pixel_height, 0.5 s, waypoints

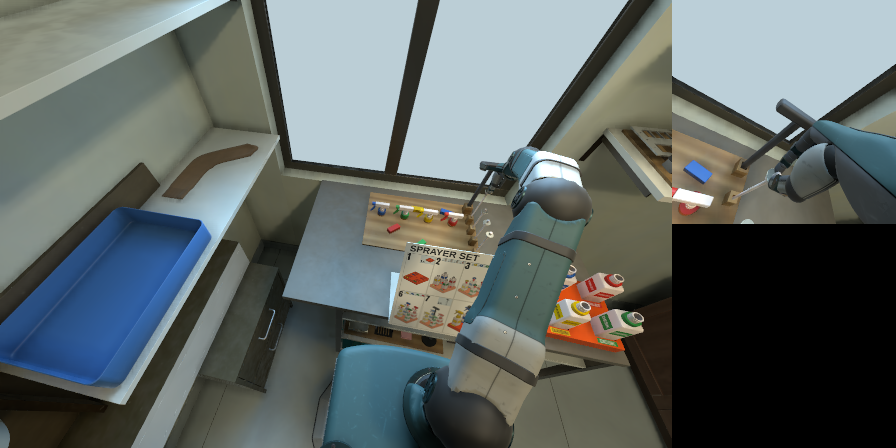R 566 641 662, 0 100 0, 52 0 86, 0, tips 15 35 124, 16 56 126, 6 44 64. Base. Camera 855, 0 79 61, 100 0 0

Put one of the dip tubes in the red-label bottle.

R518192267499512500500t501510497i502488495m500501498
